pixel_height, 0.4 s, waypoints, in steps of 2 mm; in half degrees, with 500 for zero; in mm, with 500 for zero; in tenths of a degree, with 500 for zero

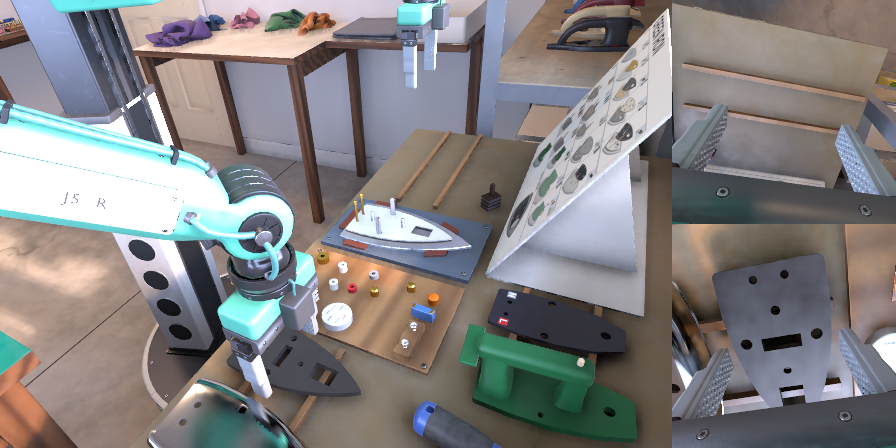R -106 429 340, 0 100 0, 51 0 86, 89. L 128 267 827, -1 100 0, 48 0 88, 91. Base. Camera 1254, -6 58 81, 99 11 0

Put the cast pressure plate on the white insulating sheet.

R286353412500500500480 L420071494
